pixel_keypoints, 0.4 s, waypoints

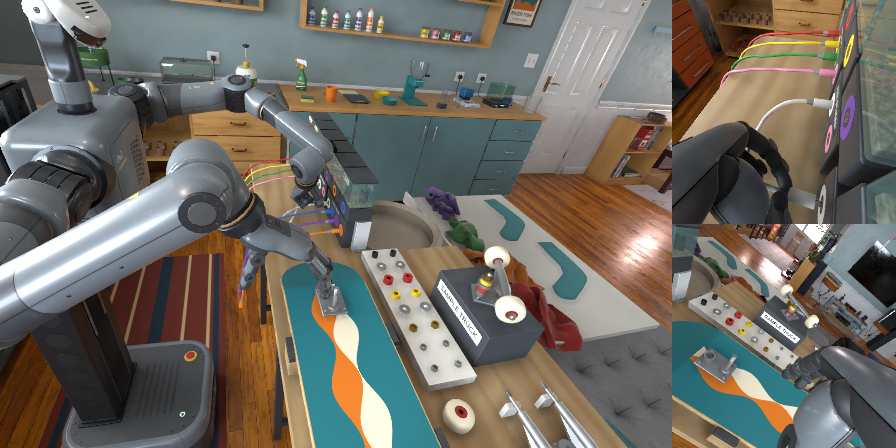R -83 89 555, -12 82 56, 97 -2 24, 96, tips 17 -13 122, 29 106 123, 6 107 125, -18 107 121. L -62 -60 1130, 45 64 62, 74 12 -66, 0, tips 14 -37 108, 24 -52 110, 6 -45 63, -14 -43 56. Base. Camera 1570, 12 -82 -56

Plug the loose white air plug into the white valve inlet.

R452489500411586500483580500t500500500 L463431497484471497480471497t505489494i499513492m500500500r500500500 B500500500
